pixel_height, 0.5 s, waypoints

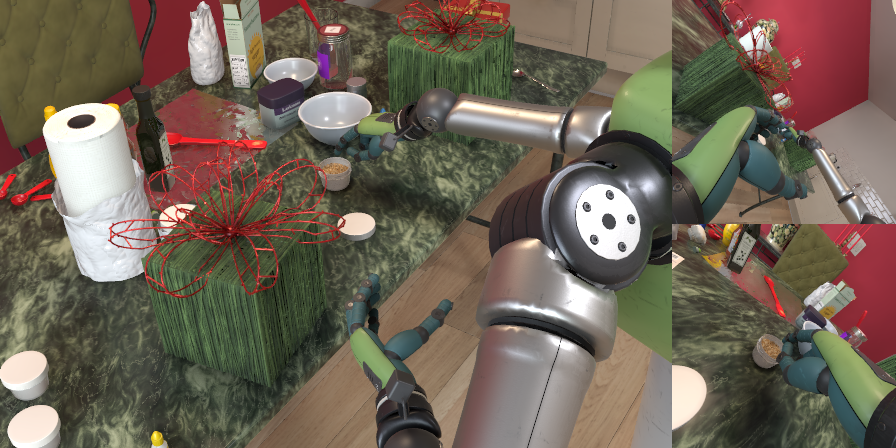R 2 873 1339, -19 96 18, -71 -26 65, 0, tips 33 78 95, 29 110 122, 6 40 64, -10 37 59, -22 37 55. L 42 725 807, 50 -17 85, 86 0 -51, 86, tips 15 4 125, 21 -97 125, 4 -97 125, -12 -98 122, -27 -94 107. Camera 932, -4 60 80, 100 6 0

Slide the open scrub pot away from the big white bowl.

R369180024500500500500t500500500i500500500m500500500r500500500l500500500 L406296207500499500501t500500500i500500500m500500500r500500500l499497498
